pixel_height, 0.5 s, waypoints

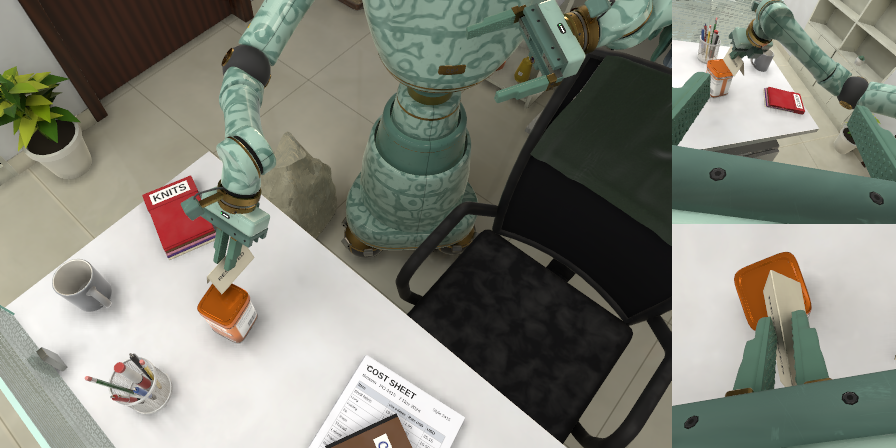R -213 782 381, -30 86 -42, -82 0 58, 14. L 218 536 587, -95 18 -24, -27 -18 95, 110. Camera 977, -2 87 50, 100 2 0

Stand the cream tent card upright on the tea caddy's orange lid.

R215286173499483500499 L488061441
